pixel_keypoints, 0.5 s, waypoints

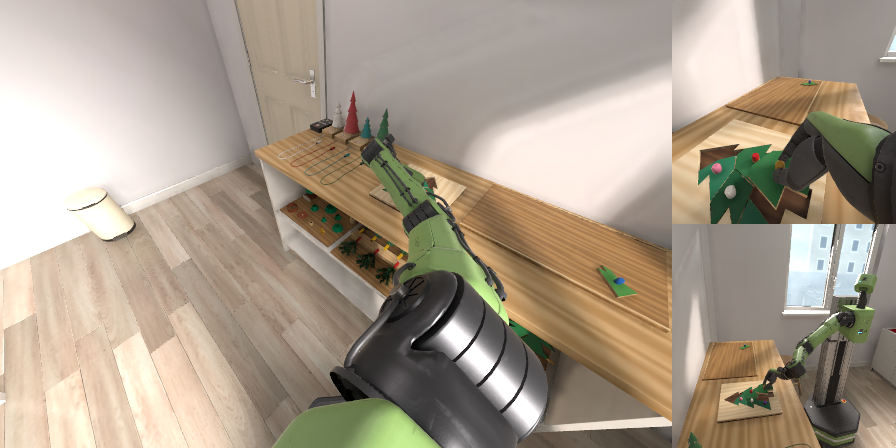R 277 -129 800, 35 26 90, 80 41 -43, 3, tips 15 33 124, 16 57 126, 7 45 62, -10 44 56. Base. Head -49 46. Camera 558, 0 -70 -72

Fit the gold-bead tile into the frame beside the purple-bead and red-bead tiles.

R573422504574444500577446506t502515495i503485494m500500501r500499500 B500500499
